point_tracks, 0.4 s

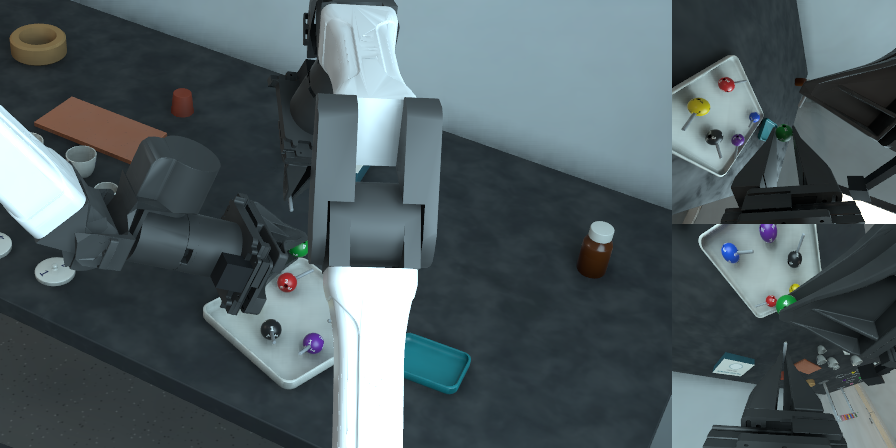R -48 -34 1191, -37 44 82, -92 -6 -38, 3. L -46 21 1165, 83 20 52, 44 -82 -37, 22. Camera 852, 8 -79 -61
0: (331.2, 133.6, 1.093)
1: (299.8, 191.6, 1.195)
2: (279.5, 190.0, 1.187)
10: (187.8, 219.5, 1.103)
11: (299.7, 226.7, 1.157)
12: (282.9, 259.2, 1.173)

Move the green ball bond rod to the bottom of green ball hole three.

0: (328.8, 142.9, 1.086)
1: (295.6, 202.9, 1.186)
2: (278.6, 204.7, 1.177)
10: (189.0, 225.4, 1.105)
11: (302.2, 231.7, 1.155)
12: (285.8, 253.2, 1.178)
